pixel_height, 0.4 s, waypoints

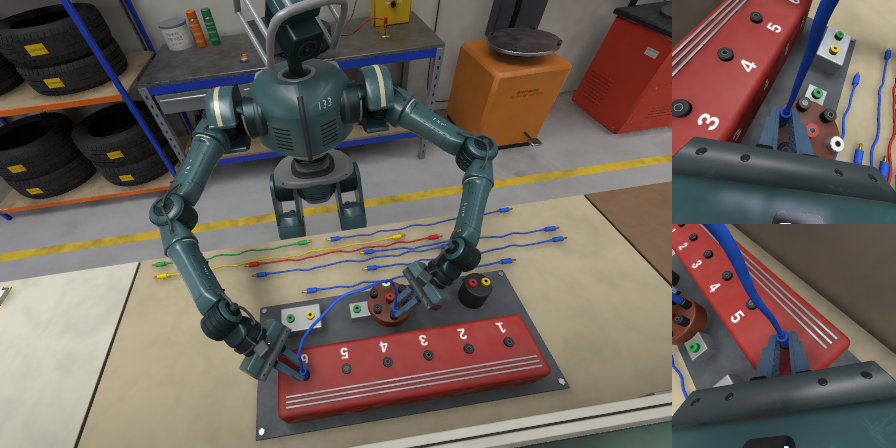R -132 705 179, 66 70 -28, -39 -1 -92, 14. L 101 723 324, -66 70 -27, -37 1 93, 14. Base. Camera 832, -6 76 64, 100 8 0

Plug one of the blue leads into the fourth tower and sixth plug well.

R300369127501500501515 L397307109501501499515 B500500500
